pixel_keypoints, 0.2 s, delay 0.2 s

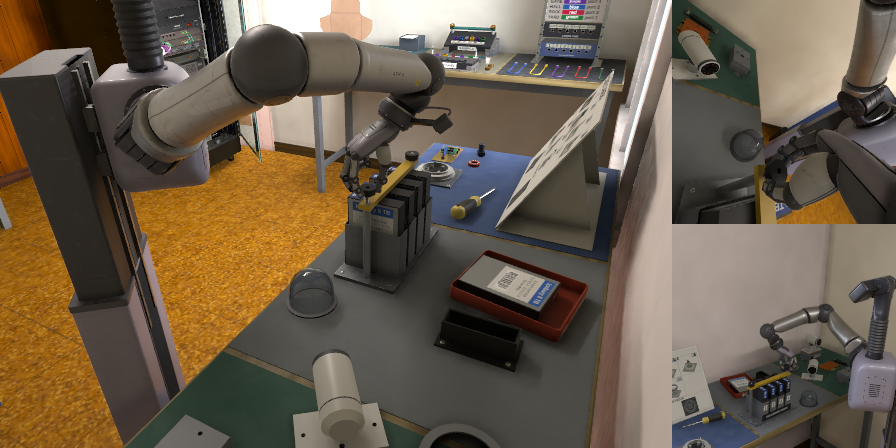R 54 -60 826, 3 87 49, -96 17 -23, 20, tips 13 22 104, 21 54 105, 6 55 105, -8 36 47. Base. Camera 554, -3 -87 -50

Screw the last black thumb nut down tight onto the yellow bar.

R530339497537441495523444499t502514496i498492498m500494498r500499501 B500500500
